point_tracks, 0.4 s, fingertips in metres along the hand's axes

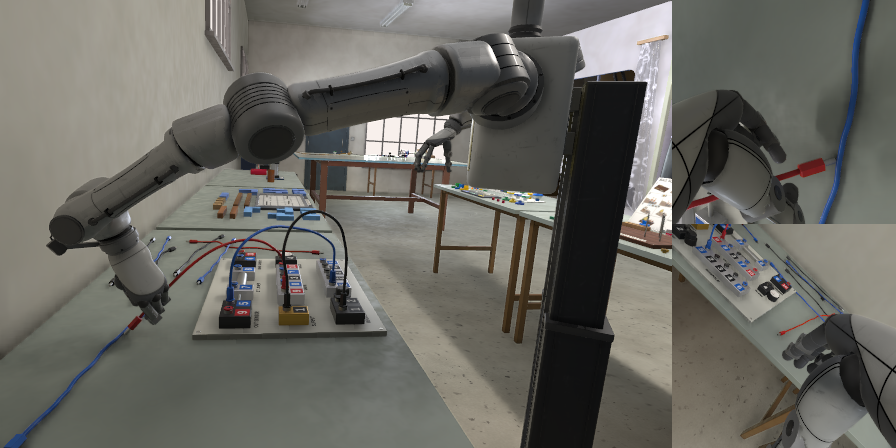R 354 -195 1558, -5 98 20, -93 3 -37, 104, tips 9 -10 133, 25 112 135, 7 113 135, -11 113 131. L -375 168 857, -22 63 74, -75 -60 29, 12, tips 16 -31 122, 18 -71 124, 6 -47 80, -11 -43 71. Base. Camera 400, 5 -98 -20
0: (438.3, 133.2, 1.534)
1: (449.6, 168.1, 1.581)
2: (420.0, 167.4, 1.535)
3 thumb: (0.009, -0.010, 0.133)
4 index: (0.025, 0.112, 0.135)
5 middle: (0.007, 0.113, 0.135)
6 ring: (-0.011, 0.113, 0.131)
10: (134.6, 275.6, 0.768)
11: (136.9, 303.9, 0.862)
12: (147.1, 314.6, 0.852)
13 thumb: (0.016, -0.031, 0.122)
14 index: (0.018, -0.071, 0.124)
15 middle: (0.006, -0.047, 0.080)
16 ring: (-0.011, -0.043, 0.071)
base: (0.000, 0.000, 0.000)

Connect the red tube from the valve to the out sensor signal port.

0: (438.2, 133.2, 1.535)
1: (449.5, 168.1, 1.581)
2: (420.0, 167.4, 1.535)
10: (138.0, 278.3, 0.779)
11: (138.9, 308.8, 0.869)
12: (147.2, 317.4, 0.861)
13 thumb: (0.017, -0.037, 0.121)
14 index: (0.019, -0.065, 0.121)
15 middle: (0.006, -0.047, 0.079)
16 ring: (-0.011, -0.044, 0.071)
